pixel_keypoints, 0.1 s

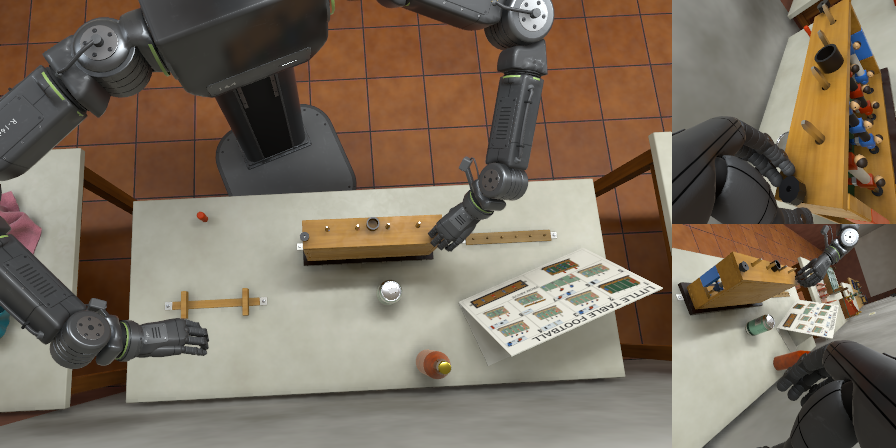R -282 222 926, 13 51 85, 93 -36 8, 50, tips 12 8 104, 18 70 106, 4 71 106, -11 71 102, -23 73 92. L 236 12 1106, 0 22 98, 75 -65 14, 29, tips 13 -19 105, 18 -60 105, 3 -60 105, -11 -60 102, -23 -62 92. Base. Camera 1946, 0 -21 -98

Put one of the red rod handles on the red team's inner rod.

R326636518335677518368658518t500501500i500500500m500499500r500500500l500500499 L617486489614492491595518490t499509500i500492500m500491500r500491500l500493500
